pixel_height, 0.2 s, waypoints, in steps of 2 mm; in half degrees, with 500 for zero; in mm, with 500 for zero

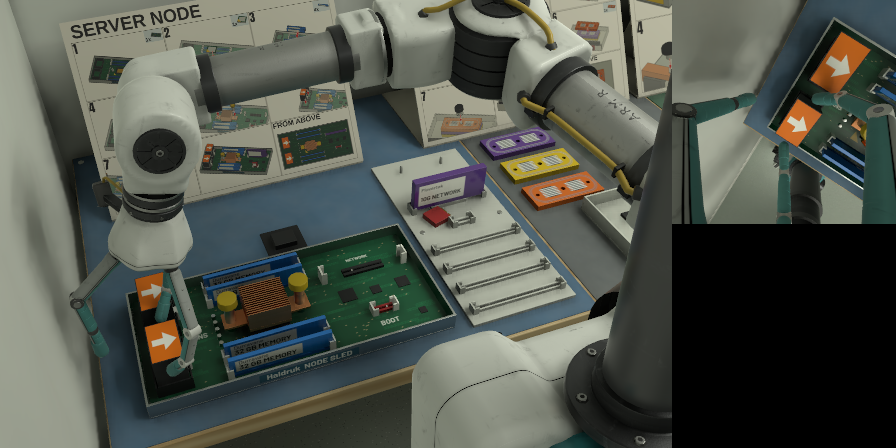R -239 660 538, -21 97 -7, 92 23 33, 82, tips 0 -48 199, 41 24 199, -41 24 199. Camera 1575, -1 66 75, 100 2 0

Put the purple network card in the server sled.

R145337461500500500501t500501500i500500500m500500500
